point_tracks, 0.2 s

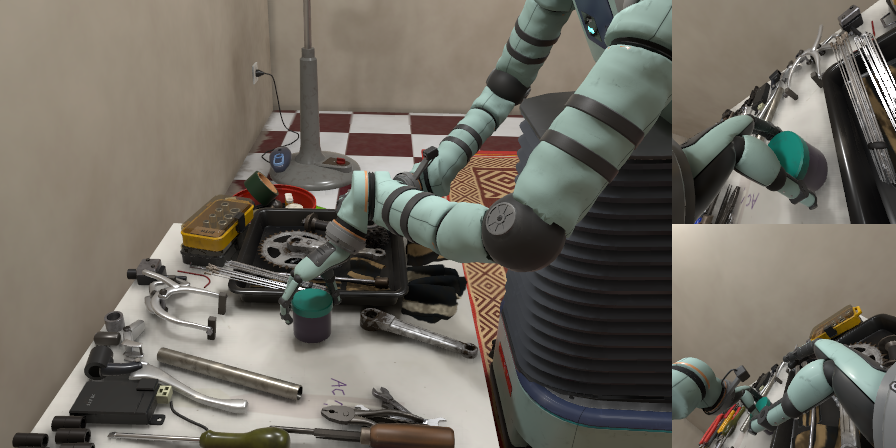R 55 -33 1081, -25 45 -86, -97 -11 22, 80, tips 14 -8 104, 17 86 105, 4 84 106. L -38 132 964, 0 89 46, 86 -23 45, 78, tips 12 6 105, 18 -85 105, 4 -85 105. Camera 969, 0 -89 -46
0: (378.2, 178.7, 1.184)
1: (393.4, 207.6, 1.070)
2: (338.5, 201.7, 1.092)
3: (0.014, -0.008, 0.104)
4: (0.017, 0.086, 0.105)
5: (0.004, 0.084, 0.106)
10: (309.9, 239.6, 0.909)
11: (337.5, 296.6, 0.986)
12: (283.4, 314.7, 0.942)
13: (0.012, 0.006, 0.105)
14: (0.018, -0.085, 0.105)
15: (0.004, -0.085, 0.105)

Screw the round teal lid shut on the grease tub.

0: (378.2, 178.7, 1.184)
1: (393.5, 207.6, 1.070)
2: (338.4, 201.6, 1.092)
3: (0.013, -0.010, 0.103)
4: (0.017, 0.089, 0.105)
5: (0.003, 0.090, 0.106)
13: (0.013, 0.007, 0.105)
